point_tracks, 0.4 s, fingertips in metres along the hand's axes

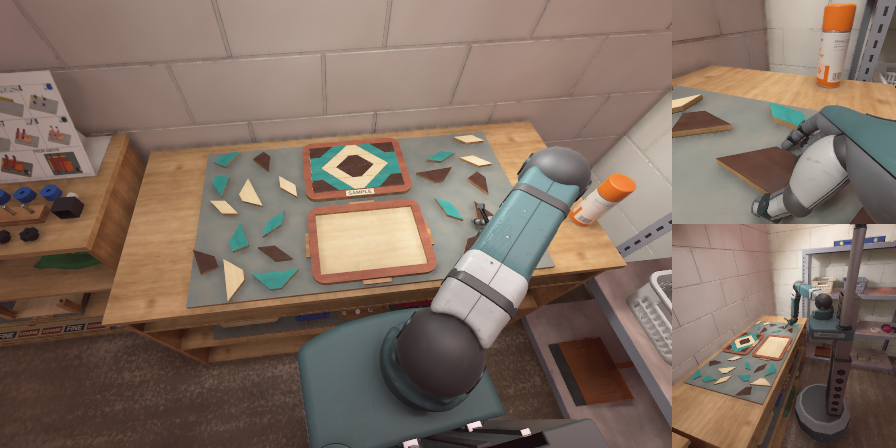R 512 -16 1055, -11 -14 98, 99 -12 9, 44, tips 15 6 125, 16 87 126, 6 44 74. Base. Head -13 57. Camera 907, 0 -54 -84
0: (509.0, 223.3, 0.937)
1: (476.8, 219.4, 1.052)
2: (494.6, 217.2, 1.058)
3 thumb: (0.015, 0.006, 0.125)
4 index: (0.016, 0.087, 0.126)
5 middle: (0.006, 0.044, 0.074)
base: (0.000, 0.000, 0.000)
head: (-0.220, 1.001)

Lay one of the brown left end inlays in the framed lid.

0: (508.9, 223.4, 0.938)
1: (477.6, 219.4, 1.054)
2: (493.5, 217.4, 1.059)
3 thumb: (0.014, 0.012, 0.125)
4 index: (0.015, 0.083, 0.126)
